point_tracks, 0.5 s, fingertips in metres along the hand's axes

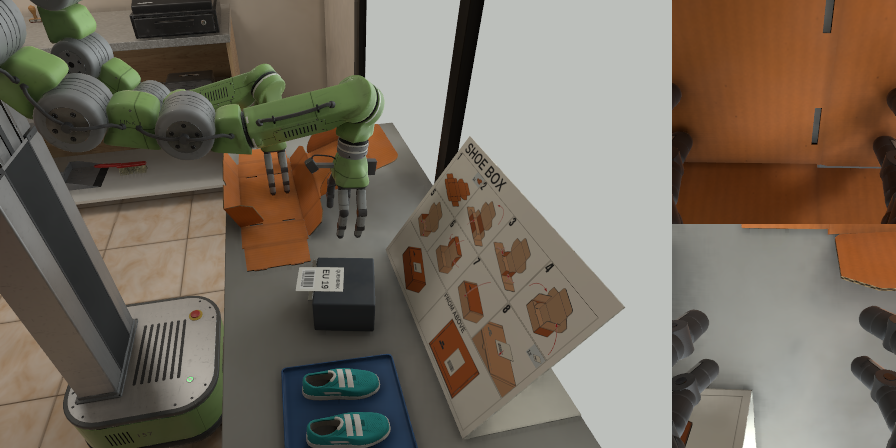R 16 -16 935, -10 82 57, -20 -57 79, 94, tips 19 -55 147, 18 55 146, -18 55 146, -18 -55 147. L -161 -135 1191, 3 77 63, -20 -62 76, 126, tips 19 72 147, 18 -72 146, -18 -72 146, -18 72 147. Base. Camera 658, -2 -78 -63
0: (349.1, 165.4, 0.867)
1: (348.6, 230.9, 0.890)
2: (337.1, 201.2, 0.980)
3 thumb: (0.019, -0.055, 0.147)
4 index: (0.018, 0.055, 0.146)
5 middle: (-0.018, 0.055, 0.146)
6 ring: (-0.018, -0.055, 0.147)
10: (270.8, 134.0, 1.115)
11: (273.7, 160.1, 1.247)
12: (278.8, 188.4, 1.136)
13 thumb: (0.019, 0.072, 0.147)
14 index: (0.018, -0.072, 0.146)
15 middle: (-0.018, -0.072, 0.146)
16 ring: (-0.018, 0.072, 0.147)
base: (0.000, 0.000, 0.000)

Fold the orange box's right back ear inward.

0: (334.4, 188.8, 0.903)
1: (330.0, 251.9, 0.917)
2: (320.6, 223.0, 1.011)
10: (270.3, 138.5, 1.125)
11: (273.7, 165.2, 1.252)
12: (277.8, 191.2, 1.149)
13 thumb: (0.018, 0.061, 0.149)
14 index: (0.018, -0.063, 0.149)
15 middle: (-0.018, -0.071, 0.147)
16 ring: (-0.018, 0.072, 0.148)
